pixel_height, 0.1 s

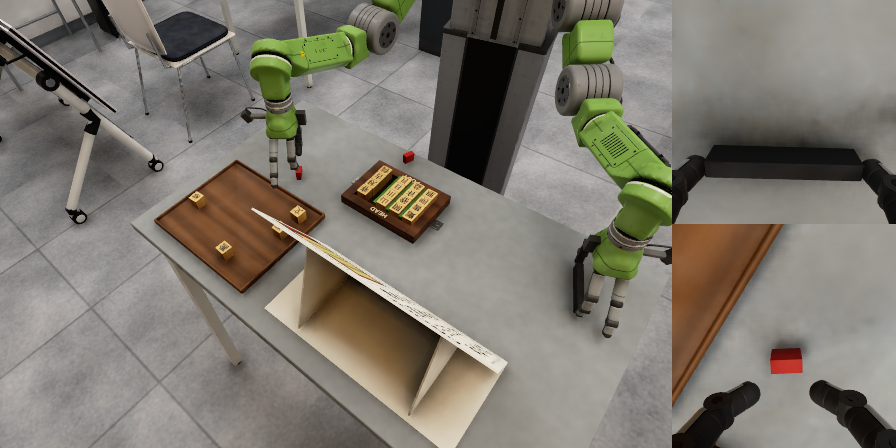R -158 719 804, 0 100 0, 8 0 100, 126, tips 18 -99 131, 18 104 128, -18 24 147, -18 -24 147. L 435 756 446, 0 100 0, -30 0 -95, 126, tips 18 99 131, 18 -103 128, -18 -59 147, -18 60 147. Base. Camera 782, -5 77 64, 100 6 0

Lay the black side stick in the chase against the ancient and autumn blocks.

R289157063t500500500i500500500m500500501r500500501 L594280042t500500500i500500500m500503500r500498500 B500500500
